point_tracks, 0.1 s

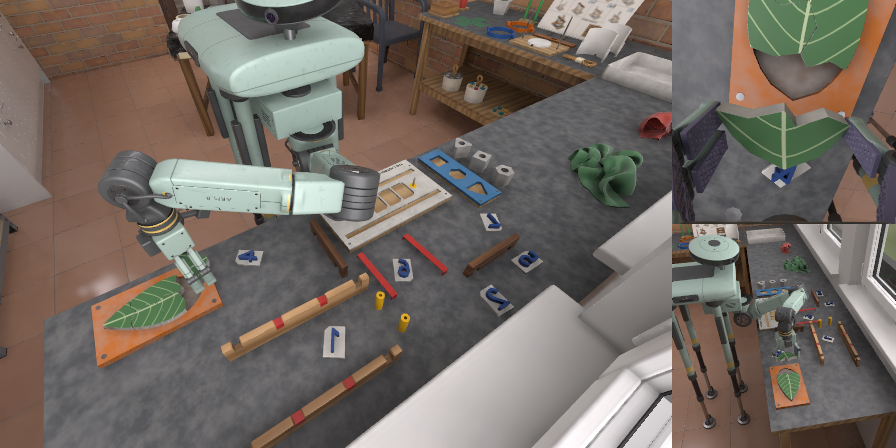R -308 93 655, 3 65 76, -68 -54 49, 98. Base. Camera 638, -2 -66 -75
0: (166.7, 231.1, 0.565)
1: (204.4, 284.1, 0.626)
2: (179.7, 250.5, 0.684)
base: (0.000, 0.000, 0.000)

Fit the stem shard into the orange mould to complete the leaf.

0: (157.7, 242.9, 0.578)
1: (191.3, 293.6, 0.641)
2: (174.5, 260.3, 0.697)
